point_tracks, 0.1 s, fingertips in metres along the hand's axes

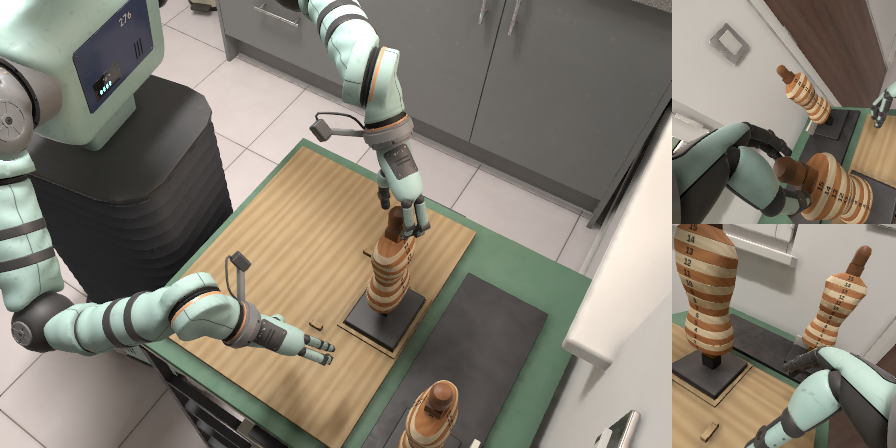R -52 173 916, 25 19 95, 84 44 -31, 81, tips 12 -10 103, 19 86 105, 5 88 105. L 86 -10 836, 1 58 82, -53 -69 49, 43, tips 13 -12 104, 20 -67 105, 6 -68 105. Base. Camera 983, -1 -57 -82
0: (274.1, 334.8, 0.802)
1: (274.9, 319.7, 0.932)
2: (328.8, 352.5, 0.900)
3 thumb: (0.012, -0.010, 0.103)
4 index: (0.019, 0.086, 0.105)
5 middle: (0.005, 0.088, 0.105)
10: (403.6, 159.1, 0.738)
11: (383.4, 200.8, 0.852)
12: (409.8, 231.6, 0.821)
13 thumb: (0.013, -0.012, 0.104)
14 index: (0.020, -0.067, 0.105)
15 middle: (0.006, -0.068, 0.105)
base: (0.000, 0.000, 0.000)

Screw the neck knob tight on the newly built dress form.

0: (275.8, 331.0, 0.798)
1: (277.6, 318.6, 0.927)
2: (328.2, 348.4, 0.898)
3 thumb: (0.012, -0.002, 0.104)
4 index: (0.020, 0.079, 0.105)
5 middle: (0.005, 0.079, 0.105)
10: (403.9, 156.9, 0.734)
11: (381.6, 196.7, 0.850)
12: (412.2, 232.5, 0.814)
13 thumb: (0.013, -0.006, 0.104)
14 index: (0.020, -0.073, 0.105)
15 middle: (0.006, -0.073, 0.105)
base: (0.000, 0.000, 0.001)
